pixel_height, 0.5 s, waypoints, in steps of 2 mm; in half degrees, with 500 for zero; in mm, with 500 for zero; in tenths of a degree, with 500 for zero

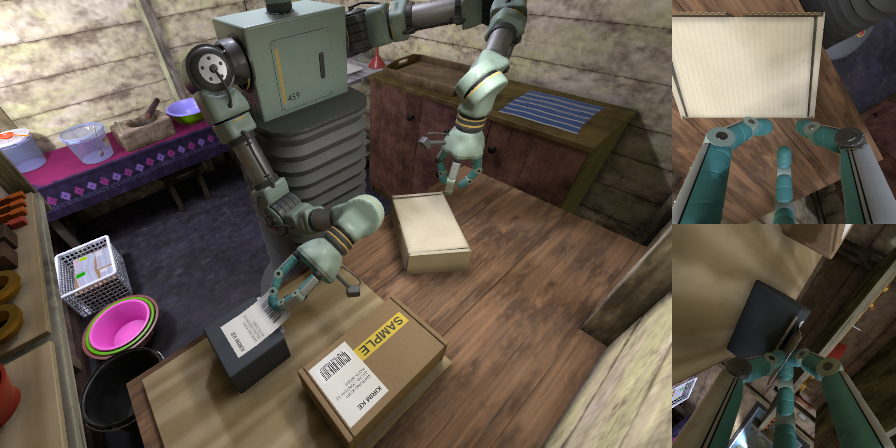R -143 513 336, -72 37 -59, -29 -93 -24, 0, tips 0 -6 146, 6 5 146, -4 5 147. L 258 482 643, -6 100 0, -54 -3 84, 31, tips 0 24 147, 21 -11 146, -21 -12 146. Base. Camera 1435, -4 68 73, 100 6 0

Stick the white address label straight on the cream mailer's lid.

R274280492500500500513t500516490i480487486m520486484 L451182477500500500501i500500500m500500500 B500500500
